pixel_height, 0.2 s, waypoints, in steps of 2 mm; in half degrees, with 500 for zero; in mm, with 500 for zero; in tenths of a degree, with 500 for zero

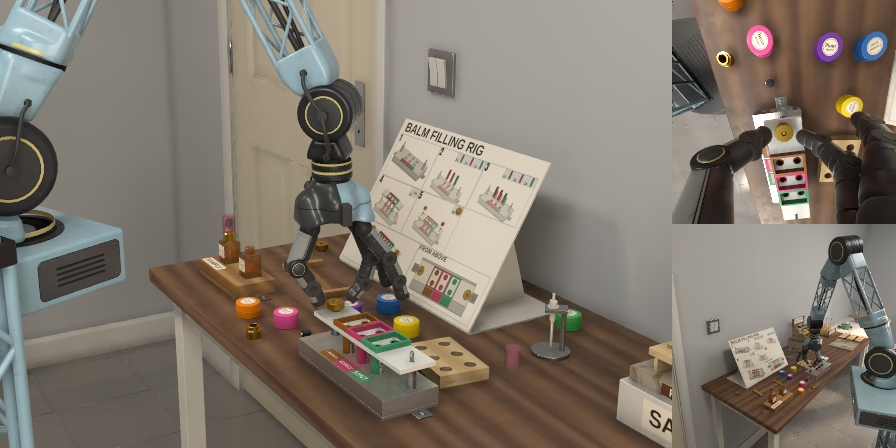R -3 551 1442, 2 100 0, 95 -2 33, 32, tips 0 -28 176, 30 95 176, 0 27 178, -30 96 176. Base. Camera 1452, 0 30 96, 100 0 0

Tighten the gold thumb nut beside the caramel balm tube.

R334289451499451500502t500499500i500518490m500501500r500521487
